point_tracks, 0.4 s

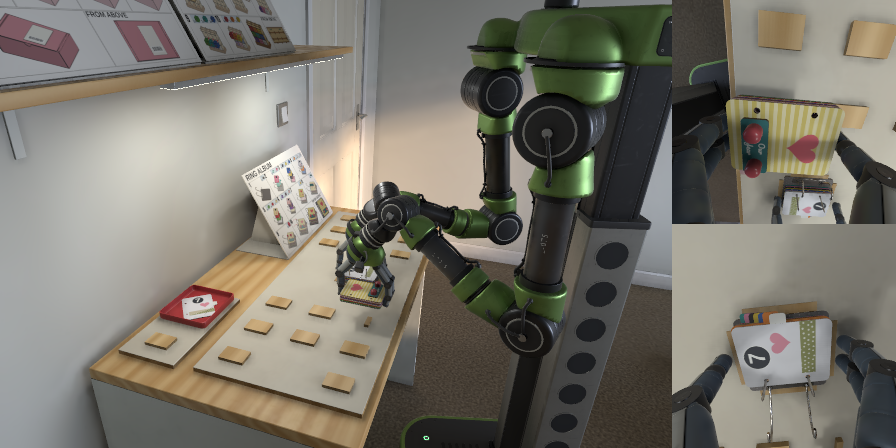R 72 131 1334, 0 92 39, 94 13 -31, 115, tips 0 -67 145, 12 65 147, -12 65 147. L 68 170 1109, -1 92 40, -94 -15 30, 97, tips 0 57 146, 12 -57 146, -12 -57 146. Base. Camera 1515, 1 -92 -40
0: (360.3, 230.2, 1.287)
1: (337.7, 264.3, 1.355)
2: (382.0, 271.6, 1.313)
3: (0.000, -0.067, 0.145)
4: (0.012, 0.065, 0.147)
5: (-0.012, 0.065, 0.147)
10: (364.7, 248.9, 1.061)
11: (340.1, 288.4, 1.127)
12: (386.4, 297.7, 1.092)
13: (0.000, 0.057, 0.146)
14: (0.012, -0.057, 0.146)
15: (-0.012, -0.057, 0.146)
base: (0.000, 0.000, 0.000)

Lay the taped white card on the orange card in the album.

0: (360.6, 224.8, 1.281)
1: (338.0, 259.3, 1.348)
2: (382.3, 266.5, 1.306)
3: (0.000, -0.067, 0.146)
4: (0.012, 0.066, 0.147)
5: (-0.012, 0.066, 0.147)
10: (364.8, 248.7, 1.061)
11: (343.0, 288.9, 1.125)
12: (383.4, 296.9, 1.094)
13: (0.000, 0.048, 0.147)
14: (0.012, -0.048, 0.147)
15: (-0.012, -0.049, 0.148)
